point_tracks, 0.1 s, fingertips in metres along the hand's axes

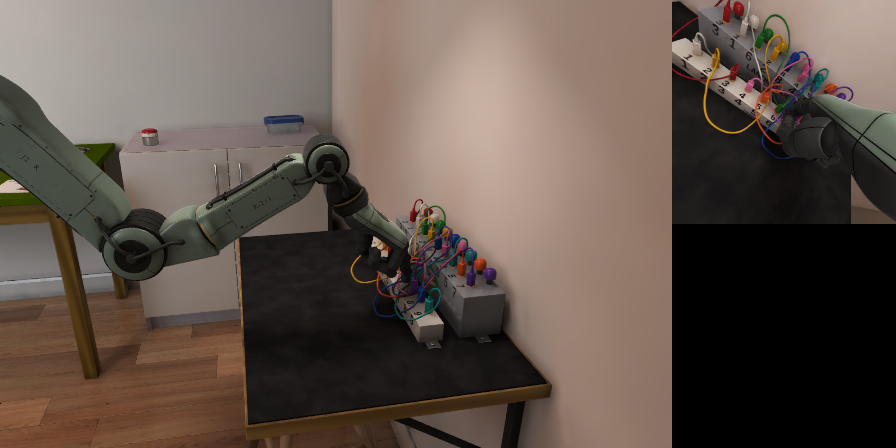R 66 106 964, -14 93 35, 97 6 23, 0, tips 41 94 113, 37 132 145, 7 48 77, -13 45 71. Base. Camera 529, 0 -93 -38
0: (381.3, 220.1, 0.922)
1: (365.1, 278.9, 0.962)
2: (375.3, 279.3, 0.967)
3 thumb: (0.041, 0.094, 0.113)
4 index: (0.037, 0.132, 0.145)
5 middle: (0.007, 0.048, 0.077)
6 ring: (-0.013, 0.045, 0.071)
base: (0.000, 0.000, 0.000)

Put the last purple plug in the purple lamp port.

0: (382.4, 225.2, 0.926)
1: (366.4, 283.7, 0.966)
2: (376.5, 284.0, 0.970)
3 thumb: (0.042, 0.093, 0.113)
6 ring: (-0.013, 0.046, 0.071)
